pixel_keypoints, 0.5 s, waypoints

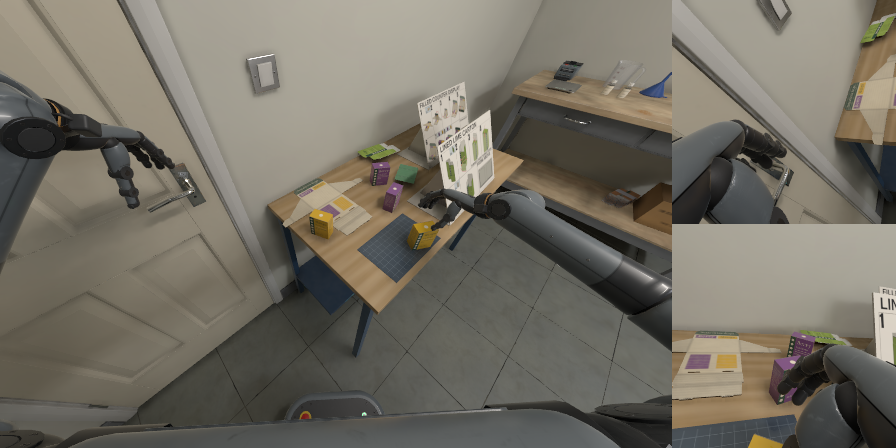R 286 -27 683, -50 53 69, -18 -84 52, 66, tips 16 5 124, 27 88 125, 6 88 124, -16 88 121. L -364 -85 437, 0 66 75, 4 75 -66, 96, tips 17 13 122, 29 -106 123, 6 -107 125, -18 -107 121. Base. Camera 639, 0 -66 -75

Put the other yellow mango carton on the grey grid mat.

R547431474531489501533452509t500500500i500501500m500500500r500501500 L266340500 B500500500
